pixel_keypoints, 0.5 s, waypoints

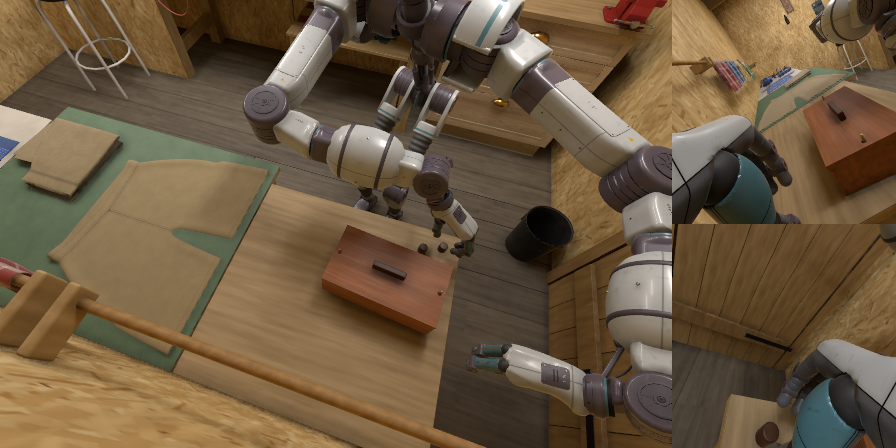R 326 46 924, -2 48 88, 76 58 -30, 44, tips 21 26 153, 30 90 155, 6 90 154. L 319 293 659, -26 38 89, 91 39 10, 35, tips 21 -30 154, 30 -85 155, 6 -86 155. Camera 1690, 2 -48 -88

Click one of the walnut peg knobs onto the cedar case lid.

R623498529598517527618538524t500500500i500501499m500500499 L697708500660714500640702501t500500500i500500500m500500500
